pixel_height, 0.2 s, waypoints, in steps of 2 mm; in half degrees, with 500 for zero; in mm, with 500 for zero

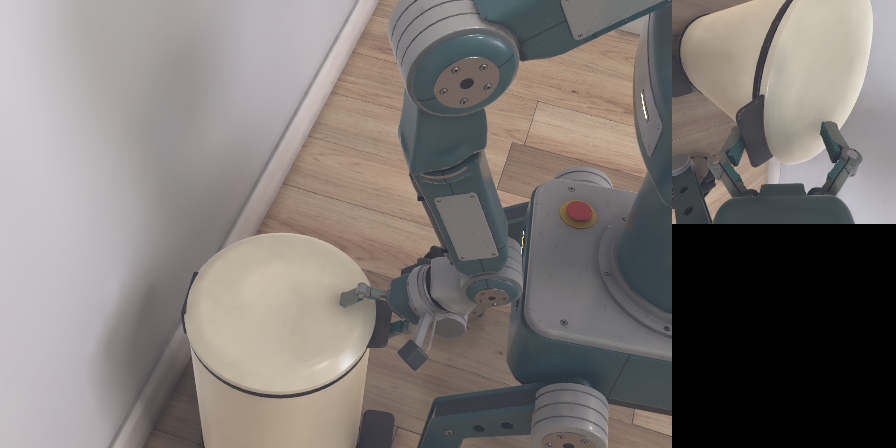R 78 1025 692, -71 70 12, -69 -72 10, 70. Camera 1390, 3 77 64, 100 -4 0

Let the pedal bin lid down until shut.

R362317182
